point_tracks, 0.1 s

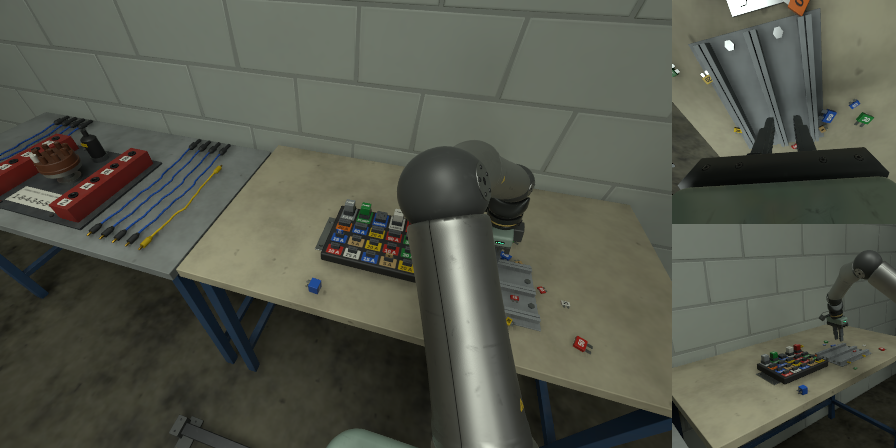R 395 82 765, 17 74 65, 41 -65 63, 27. Base. Camera 688, 0 -70 -71
0: (501.7, 220.1, 0.687)
1: (491.8, 262.6, 0.750)
2: (493.4, 249.1, 0.780)
base: (0.000, 0.000, 0.000)

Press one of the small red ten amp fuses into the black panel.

0: (519.6, 229.5, 0.682)
1: (519.2, 270.4, 0.742)
2: (515.2, 255.5, 0.774)
